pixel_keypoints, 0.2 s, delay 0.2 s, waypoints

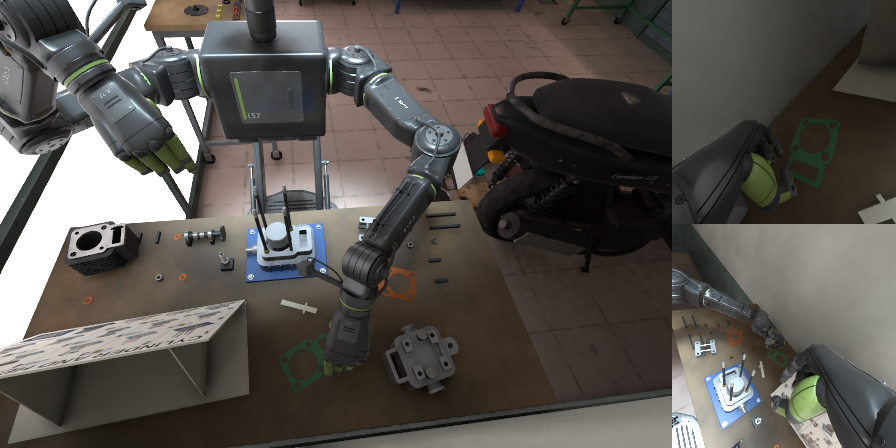R -233 -98 484, 16 41 90, 64 65 -41, 11, tips 15 28 124, 16 64 126, 6 43 74, -10 40 66, -21 39 59. L -5 263 634, -11 59 80, 19 -78 60, 7, tips 17 -31 106, 18 -62 108, 7 -44 74, -10 -40 66, -21 -39 59. Base. Camera 1498, 3 -55 -83

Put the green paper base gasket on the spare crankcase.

R290317501347397499353412502t500500500i500500500m500500500l500500500 L502668496496683497497708491t500500500i501500500m500500499r500500500l500500499 B499500500
